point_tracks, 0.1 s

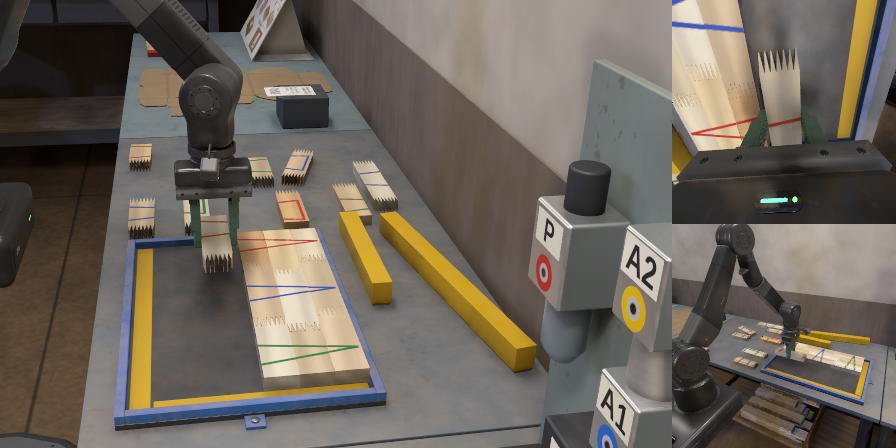R -184 21 1312, -2 91 41, -98 6 -17, 42. Base. Camera 619, 2 -91 -41
0: (211.6, 162.6, 1.263)
1: (235.0, 235.3, 1.317)
2: (194.0, 237.7, 1.306)
base: (0.000, 0.000, 0.000)

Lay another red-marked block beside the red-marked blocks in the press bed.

0: (211.6, 164.7, 1.264)
1: (231.8, 237.5, 1.318)
2: (197.4, 239.5, 1.308)
